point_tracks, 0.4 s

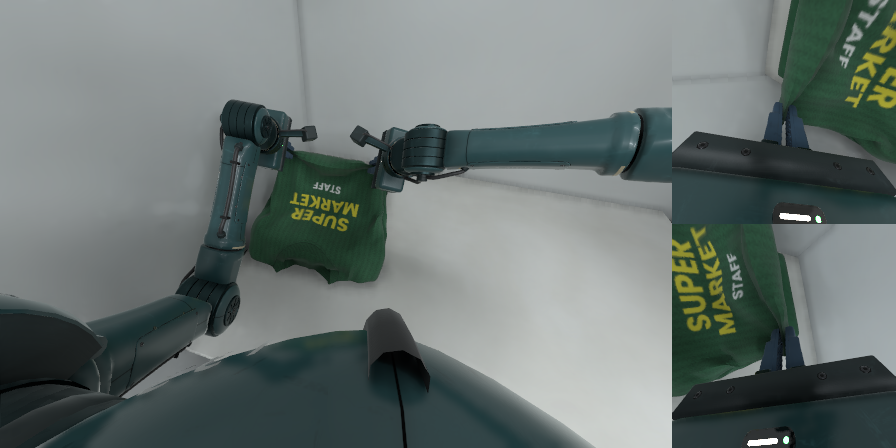R 87 -129 570, -21 -11 97, 20 -98 -7, 7. L -116 -175 608, 13 -6 99, -20 98 9, 7. Base. Head 10 48. Camera 1352, 0 -67 -74
0: (396.9, 158.9, 0.453)
1: (372.0, 172.0, 0.571)
2: (374.4, 160.4, 0.569)
10: (267.7, 137.3, 0.489)
11: (286.2, 156.4, 0.609)
12: (288.2, 145.3, 0.607)
base: (0.000, 0.000, 0.000)
head: (0.175, 0.839)

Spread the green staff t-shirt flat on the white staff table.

0: (397.0, 158.4, 0.453)
1: (372.0, 171.5, 0.570)
2: (374.4, 160.3, 0.568)
10: (267.6, 136.8, 0.489)
11: (286.1, 155.9, 0.609)
12: (288.1, 145.0, 0.606)
